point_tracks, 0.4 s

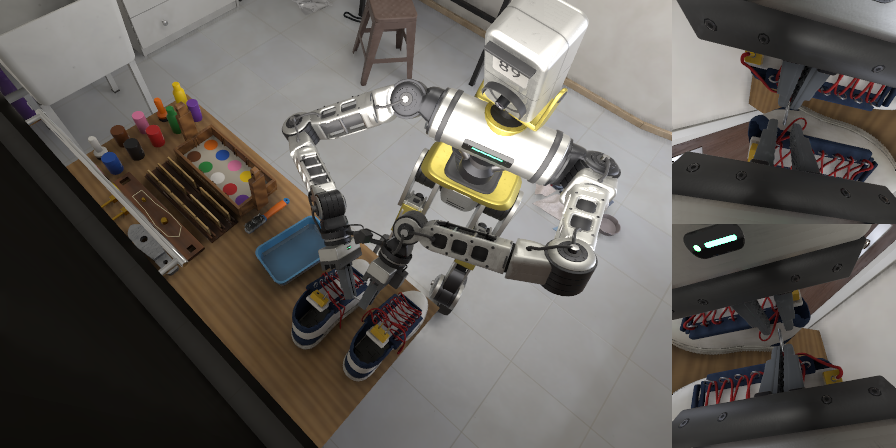R 32 159 961, 22 97 12, -49 22 -84, 3. L 70 174 945, -40 80 44, 50 -22 84, 18. Base. Camera 1859, 5 -49 -87
0: (337.6, 241.9, 0.947)
1: (351.3, 290.1, 0.971)
2: (346.7, 293.7, 0.952)
10: (390.1, 259.4, 0.892)
11: (369.4, 296.6, 0.961)
12: (362.2, 302.9, 0.929)
base: (0.000, 0.000, 0.000)

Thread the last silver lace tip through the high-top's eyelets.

0: (321.3, 209.0, 0.904)
1: (330.8, 262.5, 0.919)
2: (326.1, 264.3, 0.902)
10: (396.1, 249.1, 0.880)
11: (374.7, 287.6, 0.949)
12: (367.6, 293.6, 0.917)
